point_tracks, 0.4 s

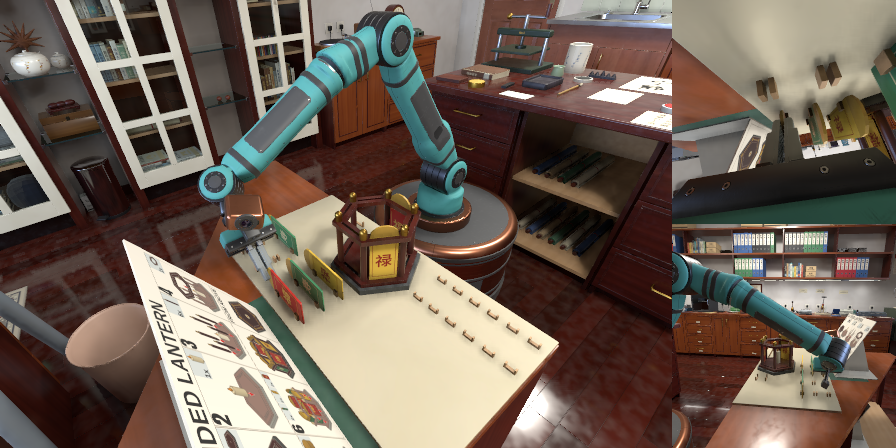R -146 108 729, 50 86 -14, 80 -39 46, 4. Base. Camera 546, -5 -81 -58
0: (242.1, 225.3, 0.746)
1: (262.7, 275.1, 0.724)
2: (272.4, 270.1, 0.735)
base: (0.000, 0.000, 0.000)

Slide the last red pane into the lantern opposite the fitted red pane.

0: (241.3, 221.6, 0.741)
1: (262.7, 271.4, 0.720)
2: (270.9, 267.2, 0.729)
